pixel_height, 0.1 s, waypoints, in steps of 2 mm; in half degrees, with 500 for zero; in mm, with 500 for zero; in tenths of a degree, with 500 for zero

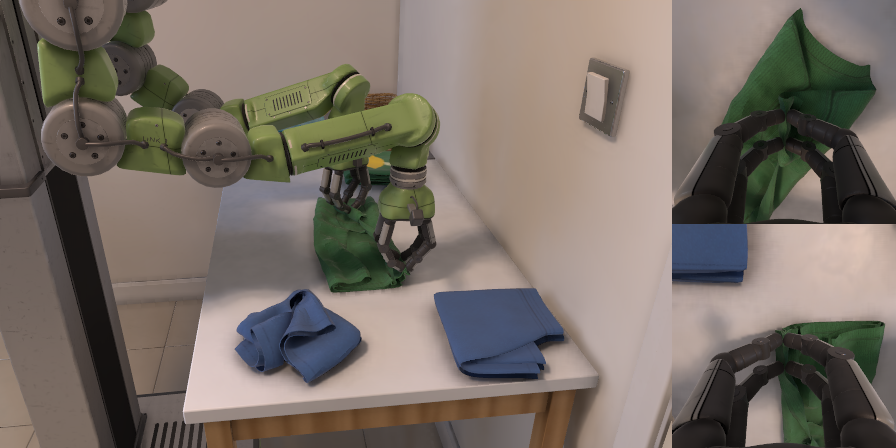R 111 514 870, -2 100 0, -99 -2 -11, 0, tips 18 -9 144, 18 7 143, -18 8 144, -18 -8 143. L 13 518 1114, -1 100 -1, 82 2 57, 0, tips 18 9 144, 18 -6 143, -18 -6 143, -18 9 143. Base. Camera 1336, -1 45 89, 100 1 0

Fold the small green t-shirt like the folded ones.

R399259412499500503500t500501500i500497499m500496499r500504499 L342204410498500503500t500498499i500503499m500504498r500495498 B500500500
